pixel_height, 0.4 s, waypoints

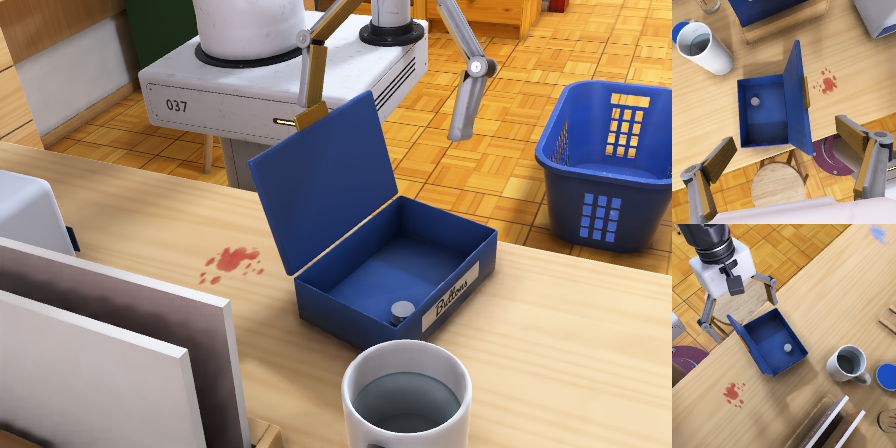R 17 289 566, -21 92 -33, -83 1 56, 144. Camera 427, -4 57 82, 100 8 0

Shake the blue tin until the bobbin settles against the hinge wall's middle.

R440146093482509519501
